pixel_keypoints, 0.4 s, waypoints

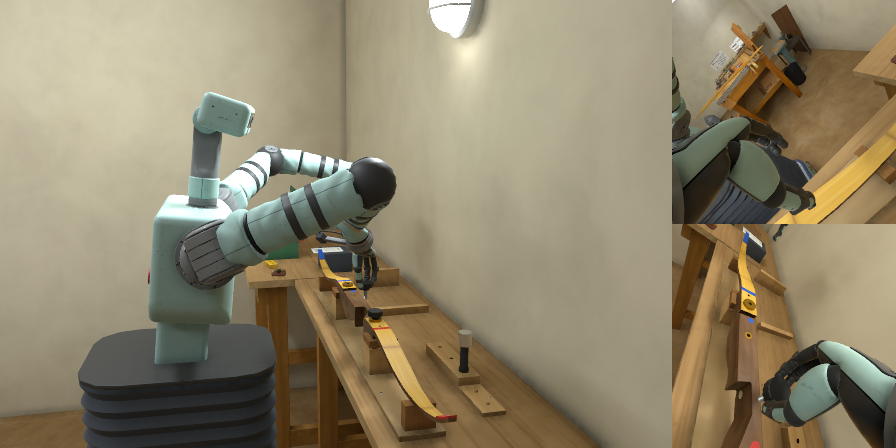R 70 143 1447, 1 98 18, 48 -17 86, 26, tips 12 20 104, 18 58 105, 3 59 105. L -14 29 1850, 2 98 19, 98 -5 17, 58, tips 13 -4 105, 17 -74 105, 3 -75 106. Base. Camera 583, -1 -98 -18

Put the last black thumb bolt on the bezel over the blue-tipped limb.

R528514497525588502531584493t501520494i499488496m500491497 L494454497509510498481513497t500500500i500500500m500500500 B500516500
